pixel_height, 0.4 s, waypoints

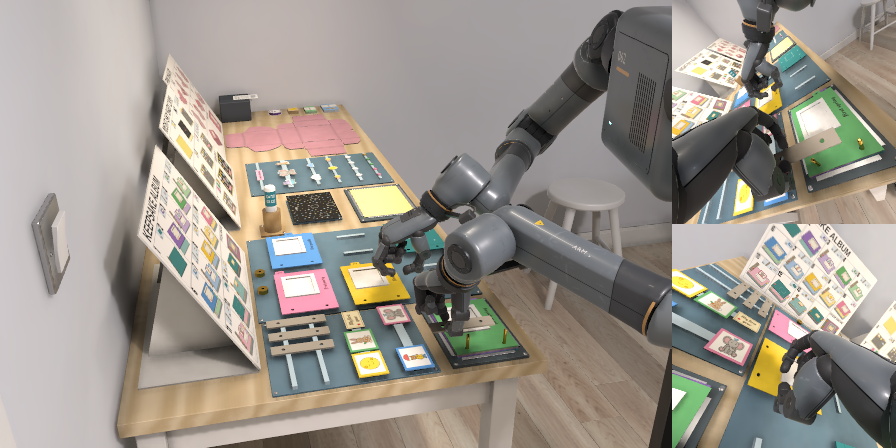R 98 612 1087, -7 100 0, -100 -7 -1, 4, tips 17 31 107, 25 61 109, 6 43 75, -13 40 66. L 155 598 888, 0 100 0, 37 0 -93, 7, tips 17 -29 109, 25 -60 109, 6 -45 64, -13 -42 57. Base. Camera 649, -1 42 91, 100 3 0

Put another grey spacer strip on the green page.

R356256039499500503501t500500500i499500500m500500499r500500500 L459324051500501500493t504476486i499521486m500500500r500501500 B500500500
